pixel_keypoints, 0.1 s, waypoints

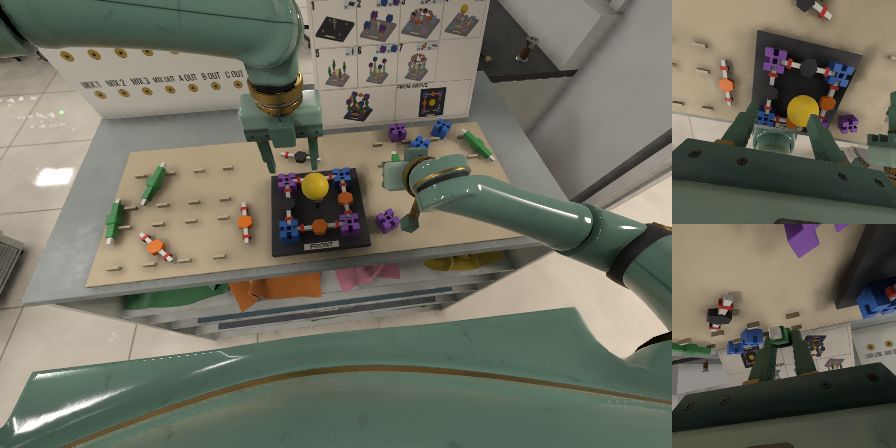R 136 -120 562, -5 -32 95, -100 7 -3, 21. L -76 -106 459, 1 51 86, 100 -9 4, 63. Base. Camera 1388, 0 -48 -88

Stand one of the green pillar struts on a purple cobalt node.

R573408457559415475550416476 L404312550441406527409409531 B500500500
